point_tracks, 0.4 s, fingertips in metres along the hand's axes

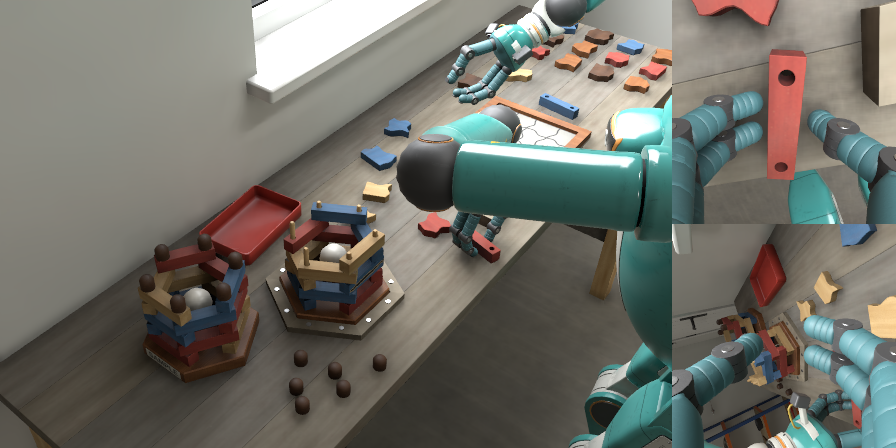R 224 -252 1419, -80 59 10, 48 54 69, 28, tips 0 -23 146, 12 22 147, -12 22 147. L 250 29 1366, 0 76 65, 82 -37 44, 30, tips 0 25 145, 12 -22 147, -12 -22 146. Base. Camera 924, 0 -76 -65
0: (512.4, 44.1, 1.407)
1: (453.2, 75.8, 1.402)
2: (462.9, 93.1, 1.435)
3 thumb: (0.000, -0.023, 0.146)
4 index: (0.012, 0.022, 0.147)
5 middle: (-0.012, 0.022, 0.147)
10: (486.7, 185.2, 1.289)
11: (488.3, 234.2, 1.377)
12: (467.2, 245.1, 1.355)
13 thumb: (0.000, 0.025, 0.145)
14 index: (0.012, -0.022, 0.147)
15 middle: (-0.012, -0.022, 0.146)
base: (0.000, 0.000, 0.000)

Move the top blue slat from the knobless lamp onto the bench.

0: (512.3, 44.1, 1.407)
1: (453.1, 75.8, 1.403)
2: (462.9, 93.1, 1.436)
3 thumb: (0.000, -0.023, 0.145)
10: (478.4, 158.2, 1.249)
11: (479.6, 210.1, 1.338)
12: (459.6, 221.6, 1.315)
13 thumb: (0.000, 0.024, 0.145)
